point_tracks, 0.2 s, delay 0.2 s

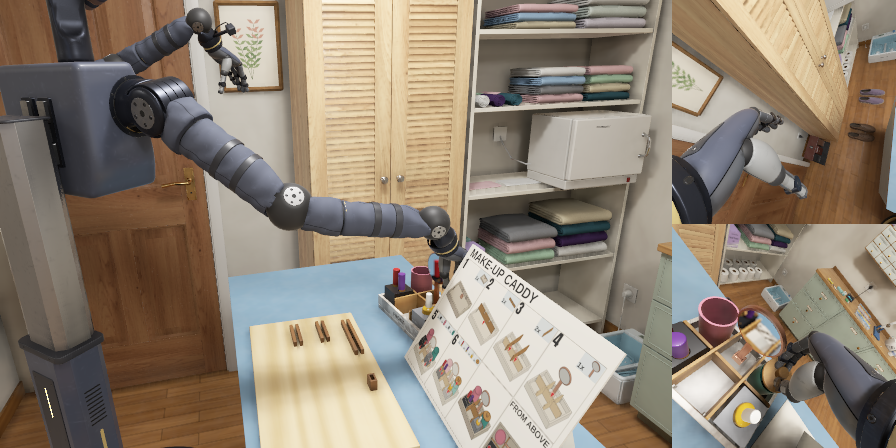R 284 158 1130, 1 95 32, 80 -20 57, 11, tips 14 33 124, 24 59 125, 7 61 125, -10 43 56, -22 42 51. L -329 -433 1493, 3 95 32, -49 29 -82, 96, tips 15 12 123, 21 -106 124, 4 -106 125, -13 -107 122, -28 -104 102. Base. Camera 632, -3 -95 -32
0: (455.3, 241.6, 1.092)
1: (447.5, 289.6, 1.121)
2: (455.9, 286.0, 1.139)
3: (0.014, 0.033, 0.124)
4: (0.024, 0.059, 0.125)
5: (0.007, 0.061, 0.125)
6: (-0.010, 0.043, 0.056)
7: (-0.022, 0.042, 0.051)
10: (228.9, 48.3, 1.455)
11: (220.1, 89.1, 1.446)
12: (244.3, 87.3, 1.541)
13: (0.015, 0.012, 0.123)
14: (0.021, -0.106, 0.124)
15: (0.004, -0.106, 0.125)
16: (-0.013, -0.107, 0.122)
17: (-0.028, -0.104, 0.102)
base: (0.000, 0.000, 0.000)

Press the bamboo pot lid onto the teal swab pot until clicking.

0: (455.4, 244.5, 1.094)
1: (449.2, 291.6, 1.126)
2: (454.5, 289.3, 1.138)
3: (0.015, 0.048, 0.119)
4: (0.023, 0.053, 0.123)
5: (0.006, 0.053, 0.121)
7: (-0.021, 0.042, 0.051)
10: (228.9, 48.4, 1.455)
11: (220.1, 89.2, 1.446)
12: (244.3, 87.3, 1.541)
